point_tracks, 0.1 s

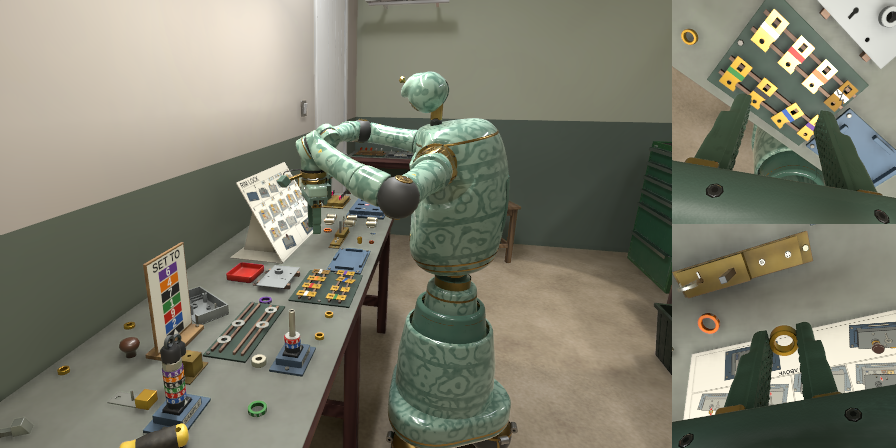R -33 -102 1571, -1 95 30, -27 29 -92, 20. L -58 6 1177, 0 95 31, -26 -30 92, 50. Base. Camera 558, 0 -95 -30
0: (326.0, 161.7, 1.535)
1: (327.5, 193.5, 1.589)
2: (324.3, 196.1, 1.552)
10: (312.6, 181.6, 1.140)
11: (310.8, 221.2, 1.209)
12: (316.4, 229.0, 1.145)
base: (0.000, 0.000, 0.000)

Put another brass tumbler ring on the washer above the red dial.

0: (329.8, 164.7, 1.481)
1: (330.4, 198.2, 1.526)
2: (328.8, 199.5, 1.508)
10: (312.6, 181.6, 1.140)
11: (310.8, 221.2, 1.210)
12: (316.4, 229.0, 1.145)
